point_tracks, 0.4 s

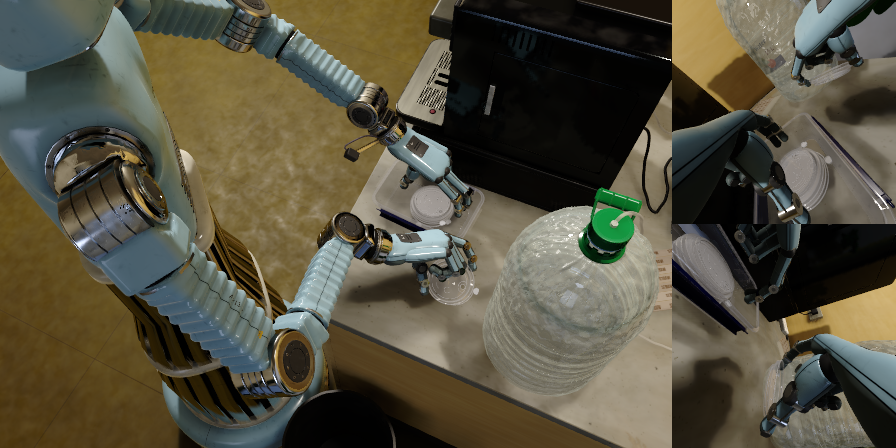R 214 102 1197, 33 81 47, 92 -40 4, 50, tips 18 39 130, 26 143 131, 7 69 81, -9 63 73, -21 61 63. L 203 -60 1320, 7 50 86, -85 -42 32, 108, tips 17 -24 127, 26 -154 128, 7 -154 128, -10 -63 72, -21 -61 63. Camera 1183, -7 -50 -86
0: (430.1, 225.1, 1.140)
1: (429.9, 283.4, 1.195)
2: (463.2, 268.7, 1.198)
3: (0.018, 0.039, 0.130)
4: (0.026, 0.143, 0.131)
5: (0.007, 0.069, 0.081)
6: (-0.009, 0.063, 0.073)
7: (-0.021, 0.061, 0.063)
10: (434.8, 161.5, 1.216)
11: (404.3, 182.8, 1.340)
12: (458.9, 207.2, 1.300)
13: (0.017, -0.024, 0.127)
14: (0.026, -0.154, 0.128)
15: (0.007, -0.154, 0.128)
16: (-0.010, -0.063, 0.072)
17: (-0.021, -0.061, 0.063)

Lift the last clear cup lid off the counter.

0: (430.8, 231.1, 1.102)
1: (429.0, 276.3, 1.189)
2: (456.2, 265.6, 1.186)
3: (0.019, 0.043, 0.131)
4: (0.025, 0.138, 0.132)
6: (-0.009, 0.063, 0.072)
7: (-0.020, 0.060, 0.063)
10: (428.2, 137.3, 1.172)
11: (397.8, 171.7, 1.288)
12: (455.4, 192.3, 1.239)
13: (0.017, -0.023, 0.127)
14: (0.026, -0.155, 0.128)
15: (0.006, -0.155, 0.127)
17: (-0.020, -0.061, 0.063)
